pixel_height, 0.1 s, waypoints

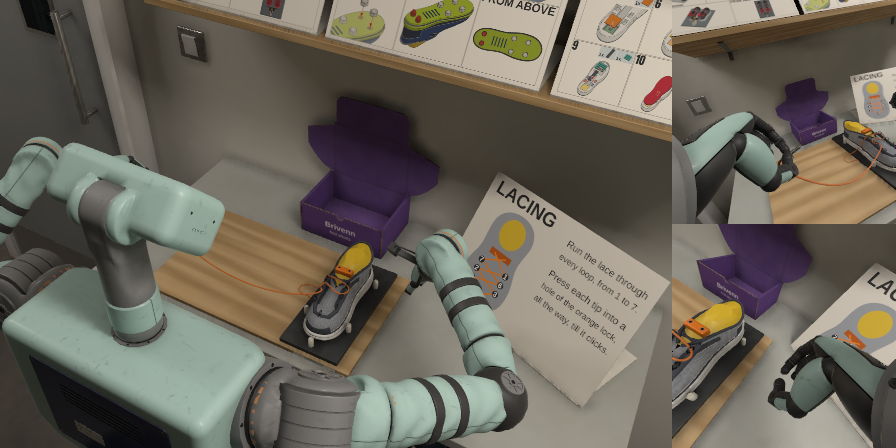R 153 996 953, -39 92 -1, 46 21 86, 3, tips 15 28 90, 15 51 92, 5 36 63. L -377 830 1056, 59 80 -11, -45 21 -87, 0, tips 15 -32 91, 16 -43 92, 6 -38 53. Base. Camera 1150, 0 65 76, 100 0 0

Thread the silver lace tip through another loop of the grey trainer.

R410287153500500500500t499500500i500500500m500500500 L147202287506497513500t501490494i503511492 B500499501
